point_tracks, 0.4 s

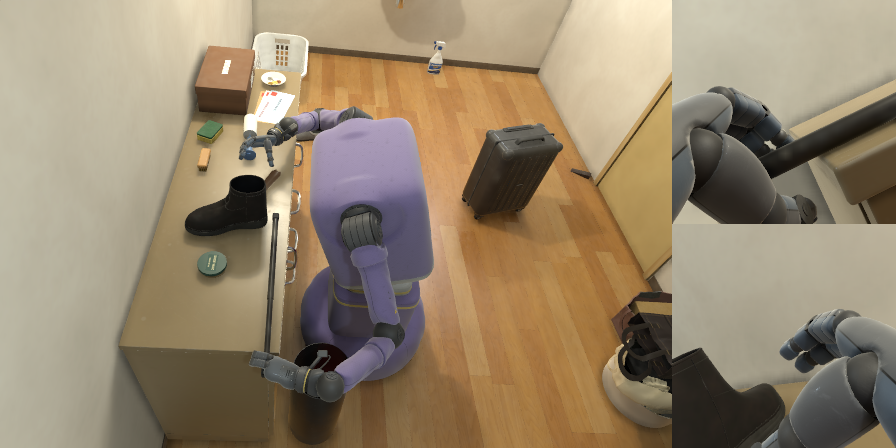R -265 -217 1577, -8 91 -40, -90 -24 -37, 83, tips 17 -11 104, 26 92 107, 7 92 107. L -198 367 1245, -70 13 70, 66 48 58, 32, tips 17 -16 105, 26 -63 106, 7 -63 106. Camera 1985, 11 -66 -75
0: (260.9, 128.4, 1.625)
1: (270.5, 162.5, 1.596)
2: (241.1, 153.8, 1.558)
3: (0.017, -0.011, 0.104)
4: (0.026, 0.092, 0.107)
5: (0.007, 0.092, 0.107)
10: (288.9, 365.3, 1.161)
11: (267.4, 364.7, 1.260)
12: (252.7, 358.6, 1.230)
13: (0.017, -0.016, 0.105)
14: (0.026, -0.063, 0.106)
15: (0.007, -0.063, 0.106)

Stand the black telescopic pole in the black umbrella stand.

10: (290.5, 363.5, 1.161)
11: (268.4, 363.9, 1.259)
12: (253.6, 357.8, 1.228)
14: (0.026, -0.064, 0.106)
15: (0.007, -0.064, 0.106)
